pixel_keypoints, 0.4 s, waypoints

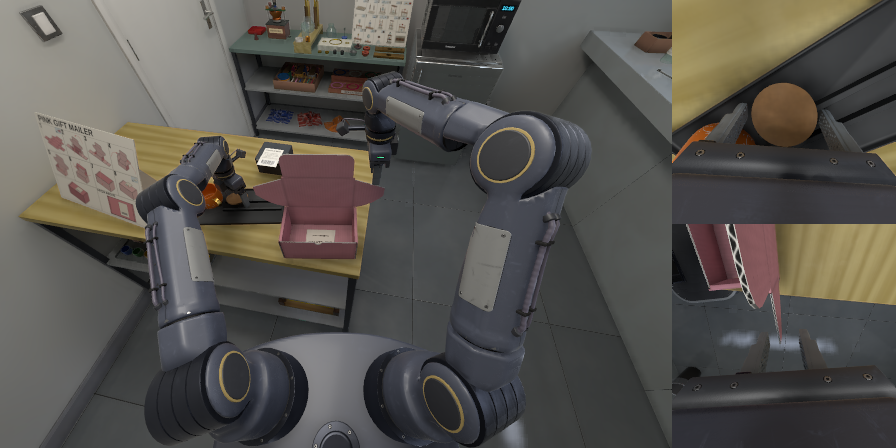R 109 -136 691, 5 58 81, 1 -82 58, 36. L -367 -96 928, 0 58 82, 83 46 -32, 90. Base. Head 0 54. Camera 718, 0 -58 -81

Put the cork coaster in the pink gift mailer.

R542369500539436500537415500 L389424501410468503392452499 B500500500 E500499
